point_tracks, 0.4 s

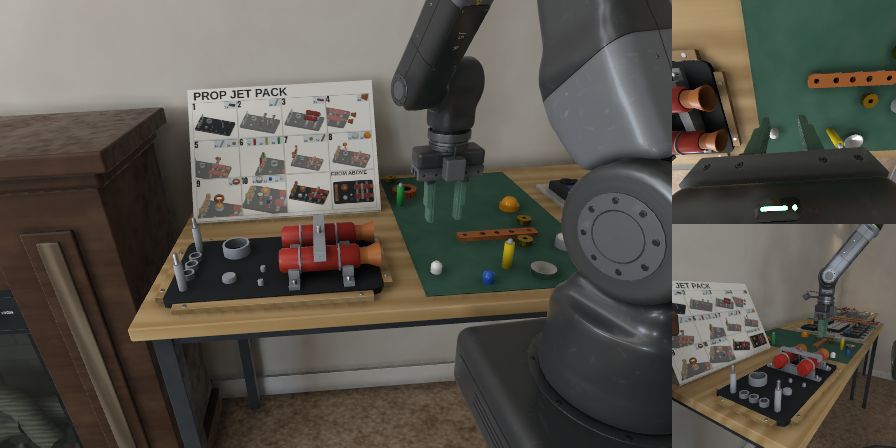R 191 -19 778, 4 89 45, 99 -8 7, 40. Camera 1229, -4 -89 -45
0: (447.2, 146.8, 0.724)
1: (425.9, 213.5, 0.776)
2: (458.6, 210.8, 0.780)

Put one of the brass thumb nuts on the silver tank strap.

0: (504.3, 152.3, 0.737)
1: (479.5, 217.5, 0.789)
2: (511.2, 214.6, 0.794)
